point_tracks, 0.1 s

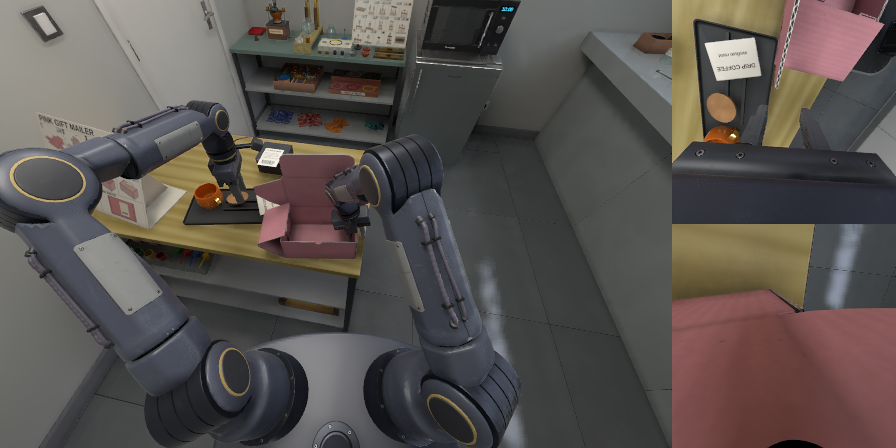R 68 35 826, 24 56 79, 97 -13 -20, 32. L -275 -91 721, 3 63 78, 13 77 -62, 40. Base. Head 0 54. Camera 717, 0 -58 -81
0: (348.4, 212.1, 0.731)
1: (347.8, 234.6, 0.831)
2: (363.5, 232.7, 0.821)
10: (224.1, 156.8, 0.628)
11: (238.5, 198.8, 0.702)
12: (240.7, 184.5, 0.740)
base: (0.000, 0.000, 0.000)
head: (-0.001, 0.949)

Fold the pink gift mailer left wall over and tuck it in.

0: (349.1, 215.0, 0.741)
1: (348.9, 236.9, 0.841)
2: (364.3, 235.0, 0.830)
10: (217.5, 163.7, 0.633)
11: (238.7, 205.6, 0.697)
12: (237.7, 193.5, 0.739)
head: (-0.002, 0.947)
